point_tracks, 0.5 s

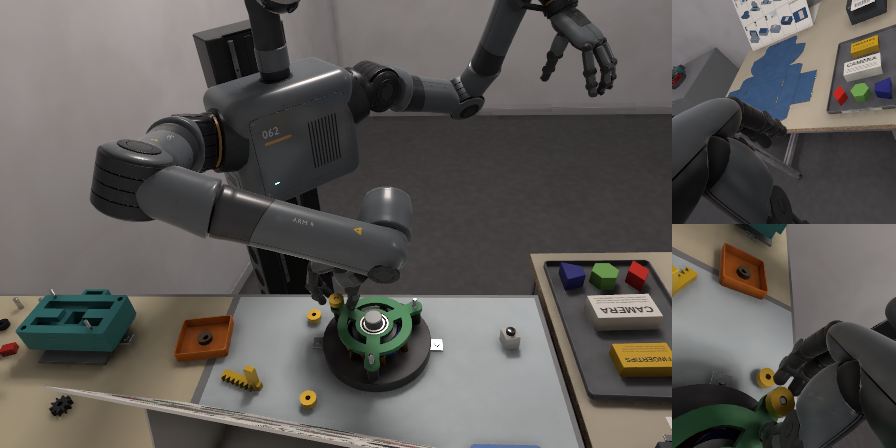R 2 132 826, 14 79 59, -86 -20 47, 36, tips 17 20 123, 26 73 124, 6 73 125, -13 40 67. L 480 -291 957, 12 80 59, -53 -45 72, 96, tips 17 13 122, 29 -106 123, 6 -107 125, -18 -107 121. Base. Camera 663, -12 -80 -58
0: (325.6, 245.9, 0.754)
1: (349.7, 302.3, 0.812)
2: (322.5, 293.4, 0.839)
3: (0.017, 0.020, 0.123)
4: (0.026, 0.073, 0.124)
5: (0.006, 0.073, 0.125)
6: (-0.013, 0.040, 0.067)
10: (580.6, 18.9, 0.887)
11: (545.2, 74.6, 0.999)
12: (595.8, 87.6, 0.916)
13: (0.017, 0.013, 0.122)
14: (0.029, -0.106, 0.123)
15: (0.006, -0.107, 0.125)
16: (-0.018, -0.107, 0.121)
base: (0.000, 0.000, 0.000)

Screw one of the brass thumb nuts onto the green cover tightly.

0: (325.5, 246.2, 0.755)
1: (348.8, 291.2, 0.835)
2: (321.3, 305.6, 0.816)
3: (0.017, 0.021, 0.123)
4: (0.026, 0.074, 0.124)
10: (580.4, 18.8, 0.887)
11: (545.0, 74.6, 0.999)
12: (595.6, 87.5, 0.916)
